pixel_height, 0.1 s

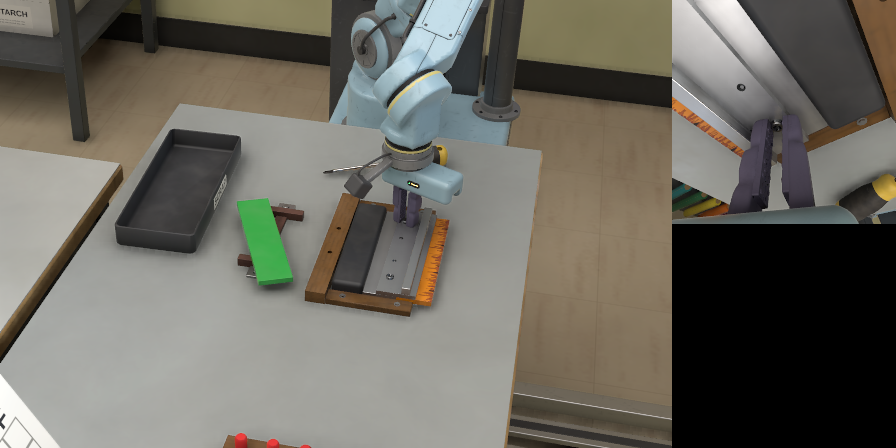R 115 873 1276, 0 100 0, -82 0 57, 9. Camera 903, 1 57 82, 100 -3 0

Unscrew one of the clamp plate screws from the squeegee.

R402214030500456500499
